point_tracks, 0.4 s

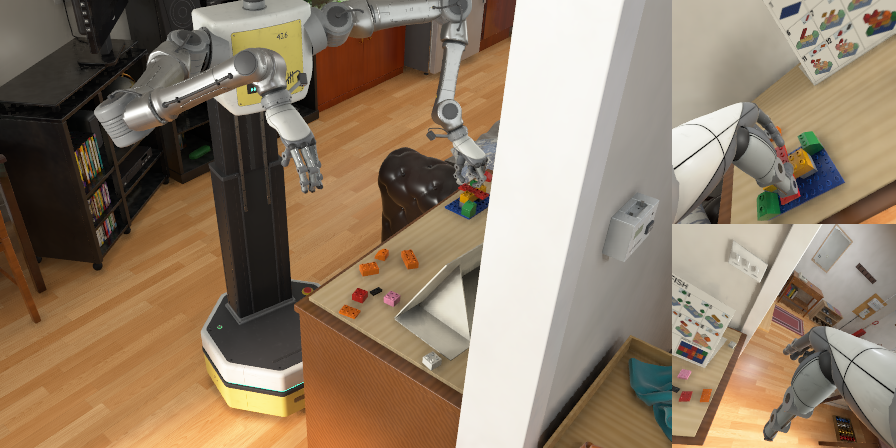R -75 -113 1452, 1 82 57, 53 48 -70, 104, tips 9 -10 133, 25 112 135, 7 113 135, -11 113 131. L 413 -124 2085, 3 83 56, -72 -37 58, 16, tips 16 -28 122, 18 -73 123, 7 -47 75, -11 -45 66. Base. Camera 1187, -2 -82 -57
0: (298.0, 120.7, 1.384)
1: (286.8, 159.2, 1.495)
2: (315.0, 183.4, 1.409)
3: (0.009, -0.010, 0.133)
4: (0.025, 0.112, 0.135)
5: (0.007, 0.113, 0.135)
6: (-0.011, 0.113, 0.131)
10: (470.8, 148.9, 2.018)
11: (462.8, 181.2, 2.095)
12: (472.4, 185.1, 2.074)
13: (0.016, -0.028, 0.122)
14: (0.018, -0.073, 0.123)
15: (0.007, -0.047, 0.075)
16: (-0.011, -0.045, 0.066)
base: (0.000, 0.000, 0.000)

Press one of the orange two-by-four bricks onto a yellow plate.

0: (297.7, 120.4, 1.384)
1: (286.6, 159.1, 1.496)
2: (314.7, 183.2, 1.409)
10: (470.1, 121.0, 2.031)
11: (461.9, 154.1, 2.110)
12: (472.0, 157.8, 2.088)
14: (0.017, -0.074, 0.123)
15: (0.006, -0.047, 0.080)
16: (-0.011, -0.044, 0.070)
